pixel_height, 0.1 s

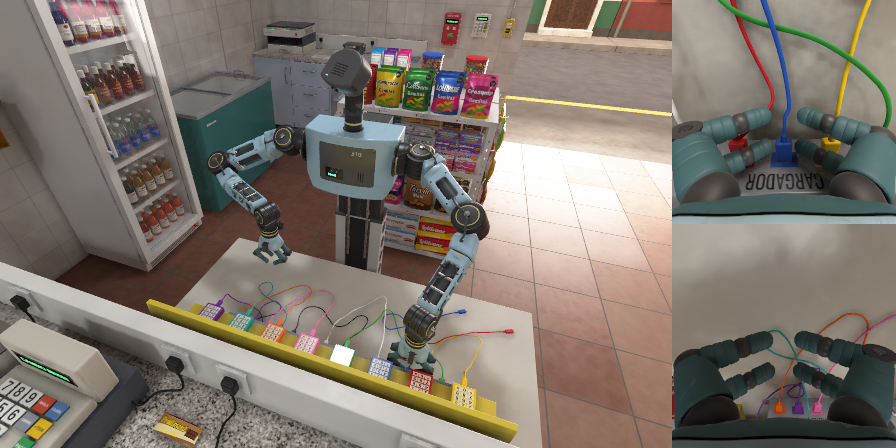R -230 918 973, 0 100 0, 95 1 -33, 18, tips 19 -17 109, 19 17 109, -19 17 109, -19 -17 109. L 223 992 593, 0 100 0, 93 0 -37, 21, tips 19 19 109, 19 -19 109, -19 -19 109, -19 19 109. Base. Camera 1013, 0 61 80, 100 0 0

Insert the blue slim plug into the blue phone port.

R273261095500500500501t500499500i500500500m500500500r500500500 L409364033500500500501t500501500i500500500m500500500r500500500 B500500500
